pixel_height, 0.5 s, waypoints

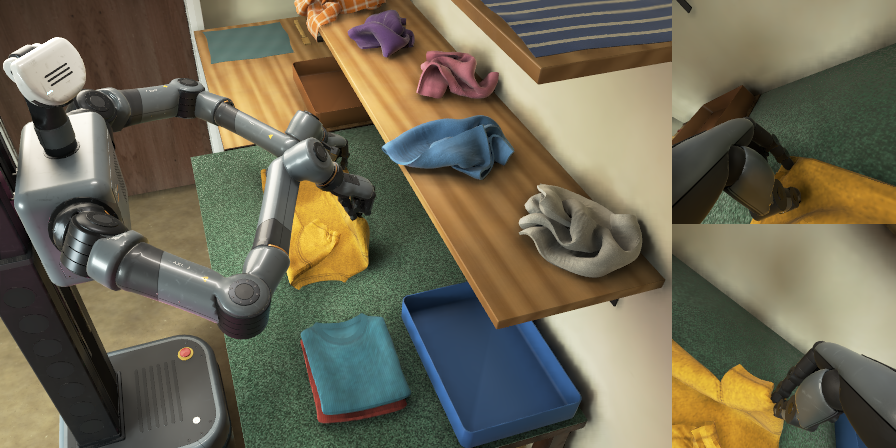R 31 951 1059, 2 100 1, 97 -3 24, 0, tips 15 40 123, 24 51 125, 6 45 63, -14 43 56. L -17 1052 1360, 2 100 2, -56 2 -83, 11, tips 17 -26 124, 25 -65 125, 6 -44 75, -13 -40 67. Base. Camera 1070, -1 68 73, 100 2 0

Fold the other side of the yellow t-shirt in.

R355212120t503512496i499488495m500500501r500500500 L334169016500500500489t499491500i499513499m500500500r500500500 B500500500
